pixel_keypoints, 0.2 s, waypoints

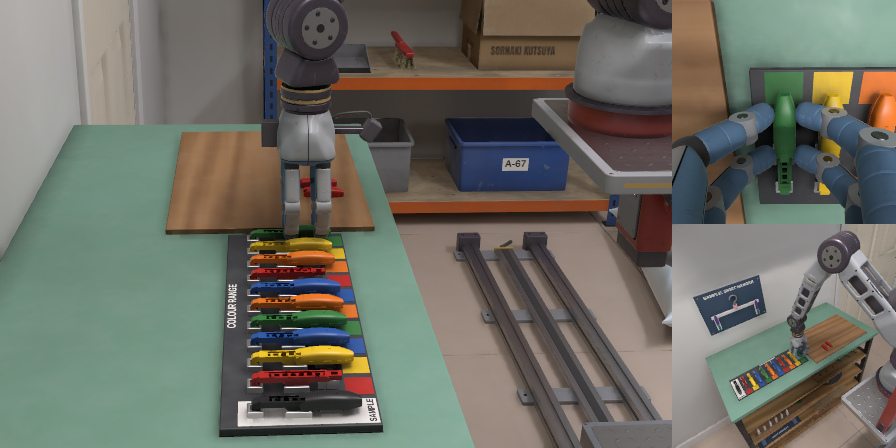R -39 0 1253, -2 92 38, 10 38 -92, 14, tips 19 -14 147, 18 16 146, -18 15 146, -18 -15 147. Base. Camera 511, 2 -92 -38

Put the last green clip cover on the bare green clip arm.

R469364501467497496469506506t500504499i500495498m500495498r500505498 B500500500
